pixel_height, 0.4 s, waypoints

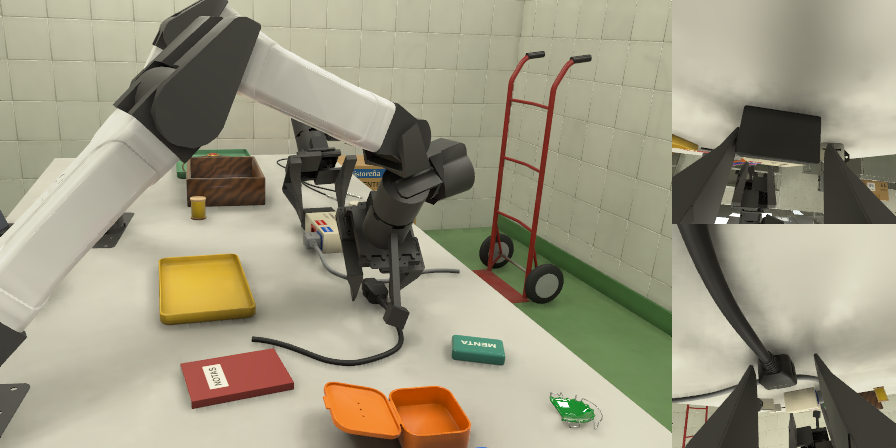R 64 344 761, -16 78 61, -97 -1 -24, 52. L -15 331 1081, 24 70 -68, 95 -4 30, 75. Camera 358, 1 31 95, 100 -4 0

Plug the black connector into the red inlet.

R376290015501501499501 L318216021499500504500
